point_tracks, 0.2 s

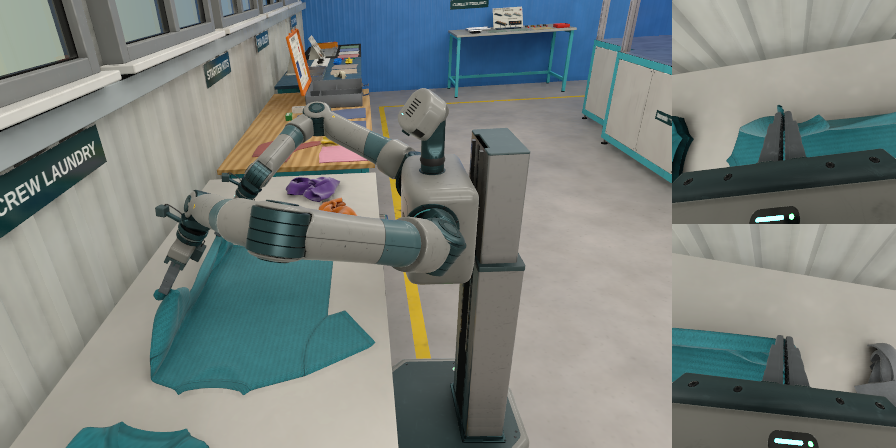R -402 26 1634, -58 71 40, 4 -46 89, 4. L -430 160 1199, -49 77 42, 5 -46 89, 4. Base. Camera 1632, -6 -89 -46
0: (235.8, 205.2, 1.586)
1: (217.5, 232.1, 1.623)
2: (219.3, 228.8, 1.644)
10: (181.4, 251.1, 1.148)
11: (166.5, 283.5, 1.209)
12: (163.0, 289.0, 1.188)
base: (0.000, 0.000, 0.000)

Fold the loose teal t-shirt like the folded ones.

0: (243.5, 206.1, 1.587)
1: (223.8, 232.0, 1.623)
2: (225.4, 229.0, 1.643)
10: (200.7, 251.6, 1.147)
11: (184.2, 284.2, 1.206)
12: (181.5, 289.0, 1.188)
